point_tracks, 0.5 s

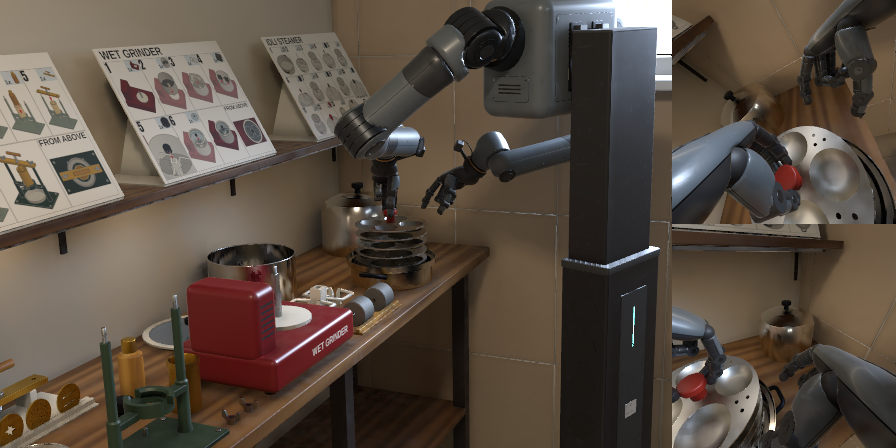R 260 -44 2371, -49 87 -4, -31 -13 94, 41, tips 18 3 123, 27 87 125, 6 35 76, -13 40 67. L 140 -35 2314, 1 100 8, -1 8 -100, 28, tips 16 -24 124, 26 -69 125, 6 -68 124, -13 -41 58. Base. Camera 1473, -4 -97 -22
0: (455.4, 166.7, 2.376)
1: (438.5, 207.6, 2.343)
2: (428.8, 205.0, 2.400)
3: (0.018, 0.003, 0.123)
4: (0.027, 0.087, 0.125)
5: (0.006, 0.035, 0.076)
6: (-0.013, 0.040, 0.067)
10: (388.8, 162.9, 2.304)
11: (389.6, 210.2, 2.290)
12: (388.7, 208.9, 2.338)
13: (0.016, -0.024, 0.124)
14: (0.026, -0.069, 0.125)
15: (0.006, -0.068, 0.124)
16: (-0.013, -0.041, 0.058)
base: (0.000, 0.000, 0.000)

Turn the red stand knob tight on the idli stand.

0: (455.5, 166.7, 2.376)
1: (438.6, 207.5, 2.343)
2: (428.9, 204.9, 2.400)
4: (0.026, 0.087, 0.125)
10: (394.1, 163.5, 2.297)
11: (384.8, 209.9, 2.303)
12: (394.1, 209.7, 2.325)
13: (0.018, -0.037, 0.121)
14: (0.025, -0.062, 0.123)
15: (0.006, -0.063, 0.123)
16: (-0.013, -0.042, 0.056)
